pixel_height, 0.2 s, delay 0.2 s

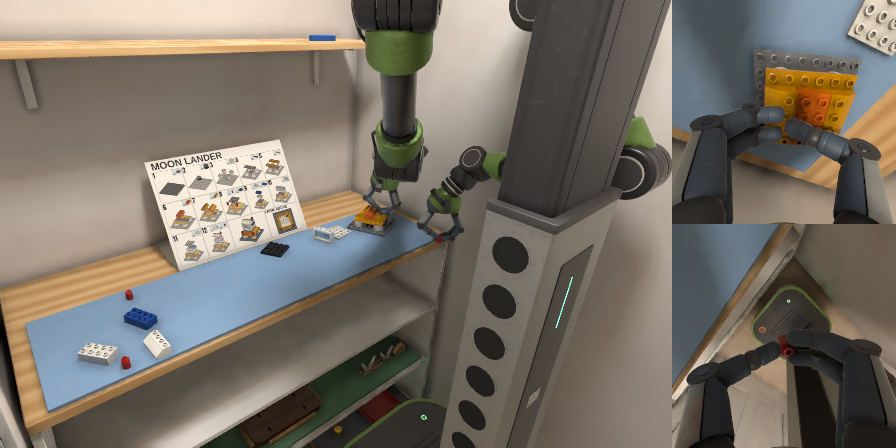R 301 554 1048, 0 100 0, 100 0 -5, 5, tips 0 -11 129, 12 11 130, -12 11 130. L 160 568 1250, -4 100 1, -90 -4 43, 0, tips 0 9 127, 12 -8 129, -12 -8 129. Base. Camera 626, 1 44 90, 100 -3 0

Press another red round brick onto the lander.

R437238073500501500495t500505497i500495498m500496498 L379208074500499500508t500503500i500495500m500495500 B500500500
